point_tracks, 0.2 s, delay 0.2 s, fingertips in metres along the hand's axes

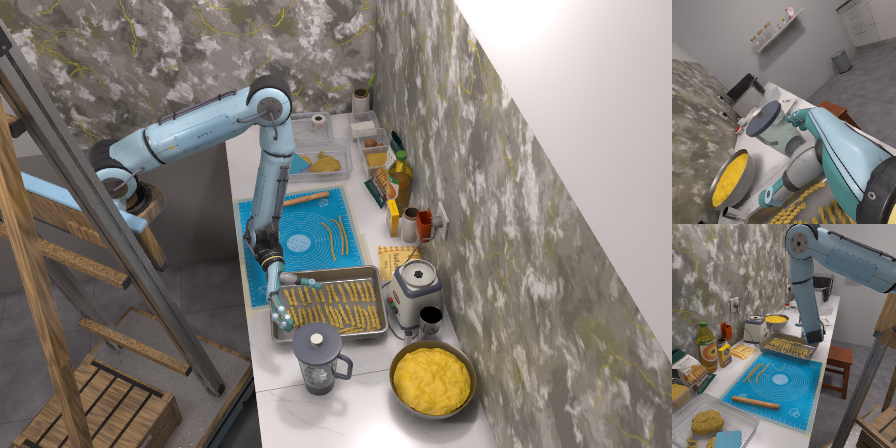R -77 201 1726, 84 51 -18, -51 63 -58, 96, tips 15 -18 120, 21 112 121, 4 112 122, -13 113 119, -28 110 98. Camera 1547, -1 -68 -73
0: (264.1, 278.4, 1.748)
1: (316.2, 287.9, 1.759)
2: (290.9, 320.7, 1.692)
3 thumb: (0.015, -0.018, 0.120)
4 index: (0.021, 0.112, 0.121)
5 middle: (0.004, 0.112, 0.122)
6 ring: (-0.013, 0.113, 0.119)
7 little: (-0.028, 0.110, 0.098)

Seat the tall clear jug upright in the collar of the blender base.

0: (257.5, 294.5, 1.743)
1: (307.3, 312.7, 1.729)
2: (272.5, 341.0, 1.673)
6 ring: (-0.013, 0.113, 0.118)
